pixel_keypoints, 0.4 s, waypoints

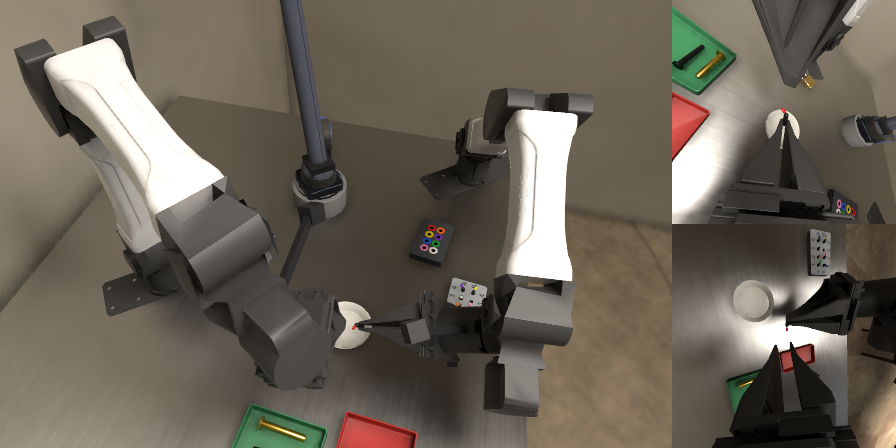R -2 120 592, 45 50 74, 88 -13 -45, 16. L 42 135 634, -80 14 58, 7 -95 32, 5. Camera 663, 0 -65 -76

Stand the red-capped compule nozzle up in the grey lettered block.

R450585507492644506516643504 L621652506532640494532663498
